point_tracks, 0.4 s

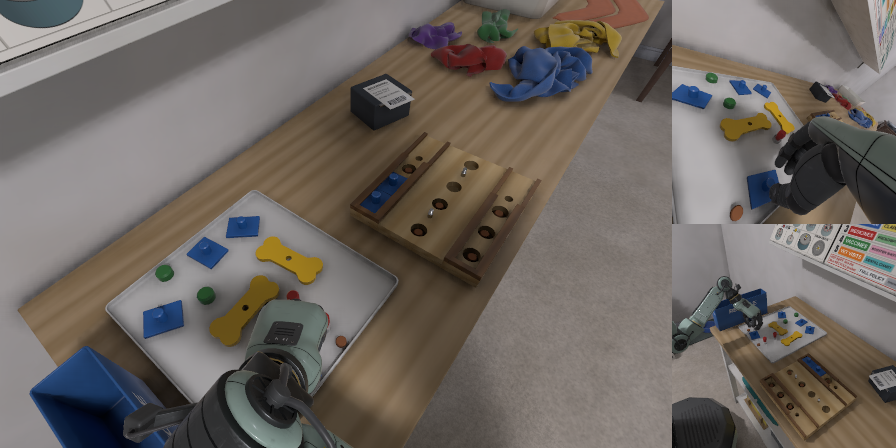R -65 190 490, 3 63 78, 11 -78 62, 24, tips 19 35 149, 30 78 150, 9 78 150, -13 49 80. Base. Camera 573, -3 -63 -78
0: (273.8, 326.2, 0.396)
1: (284.8, 377.8, 0.476)
2: (291.0, 345.4, 0.503)
3: (0.019, 0.035, 0.149)
4: (0.030, 0.078, 0.150)
5: (0.009, 0.078, 0.150)
6: (-0.013, 0.049, 0.080)
base: (0.000, 0.000, 0.000)

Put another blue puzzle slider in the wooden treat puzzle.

0: (278.6, 337.6, 0.424)
1: (288.2, 384.7, 0.504)
2: (293.9, 353.4, 0.531)
3: (0.020, 0.034, 0.149)
6: (-0.013, 0.048, 0.080)
